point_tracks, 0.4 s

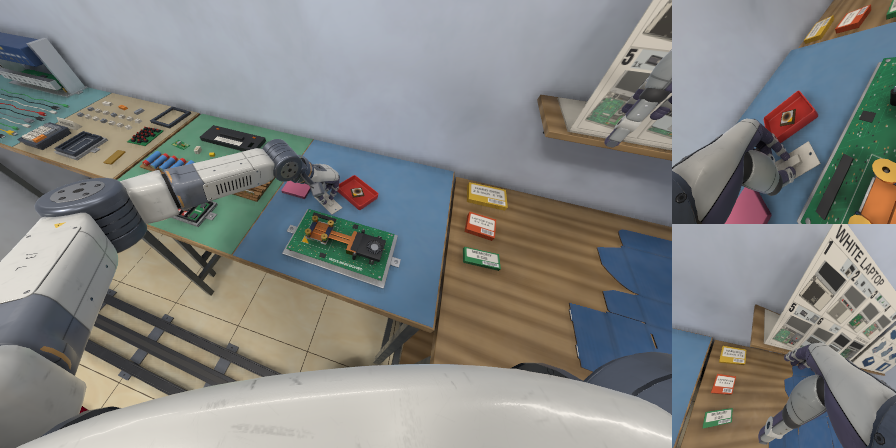R 416 -147 350, 0 59 81, 73 -55 40, 96, tips 15 -12 123, 21 106 124, 4 106 125, -13 107 122, -28 104 102. L -25 -76 728, 3 57 82, -76 54 -35, 2, tips 15 -34 124, 16 -59 125, 6 -43 71, -10 -40 63, -21 -39 56. Base. Head -5 54. Camera 563, 0 -59 -81
0: (737.8, 12.3, 0.253)
1: (615.2, 136.8, 0.327)
2: (635.5, 105.5, 0.373)
3: (0.015, -0.012, 0.123)
4: (0.021, 0.106, 0.124)
5: (0.004, 0.106, 0.125)
6: (-0.013, 0.107, 0.122)
7: (-0.028, 0.104, 0.102)
10: (324.1, 166.8, 0.629)
11: (323.8, 199.3, 0.724)
12: (329.6, 195.5, 0.732)
13: (0.015, -0.034, 0.124)
14: (0.016, -0.059, 0.125)
15: (0.006, -0.043, 0.071)
16: (-0.010, -0.040, 0.063)
17: (-0.021, -0.039, 0.056)
base: (0.000, 0.000, 0.000)
head: (-0.089, 0.941)

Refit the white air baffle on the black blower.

0: (737.8, 12.2, 0.253)
1: (615.3, 136.7, 0.327)
2: (635.5, 105.5, 0.373)
10: (323.7, 159.9, 0.612)
11: (323.8, 193.9, 0.707)
12: (329.1, 190.5, 0.714)
13: (0.016, -0.046, 0.120)
14: (0.018, -0.047, 0.121)
15: (0.007, -0.044, 0.066)
16: (-0.010, -0.041, 0.059)
17: (-0.020, -0.041, 0.054)
